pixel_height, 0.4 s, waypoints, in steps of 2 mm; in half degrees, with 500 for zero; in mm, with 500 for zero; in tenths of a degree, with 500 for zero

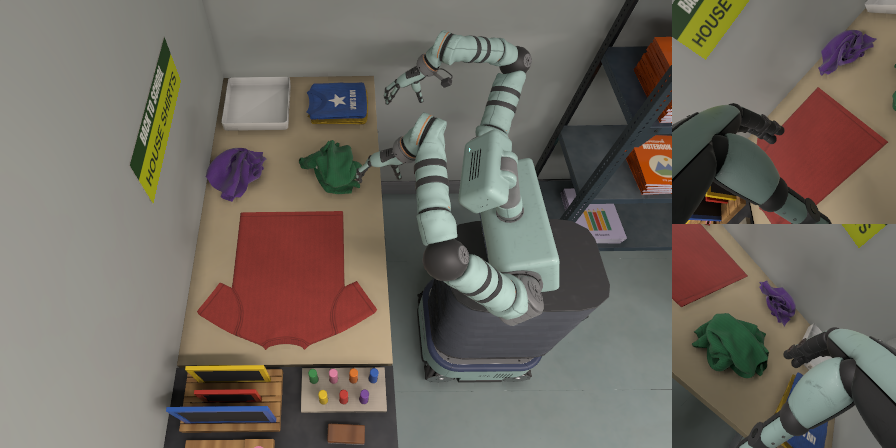R 188 1049 1059, 0 100 0, -100 0 0, 81, tips 13 -10 103, 18 89 104, 3 90 105. L 97 1003 745, 0 100 0, 100 0 0, 81, tips 13 10 103, 18 -89 104, 3 -90 105. Base. Camera 2129, -1 86 52, 100 1 0

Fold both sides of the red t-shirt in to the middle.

R397106538500500500493t500509501i500491501m500491500 L377185557500500500494t500491501i500509501m500509500
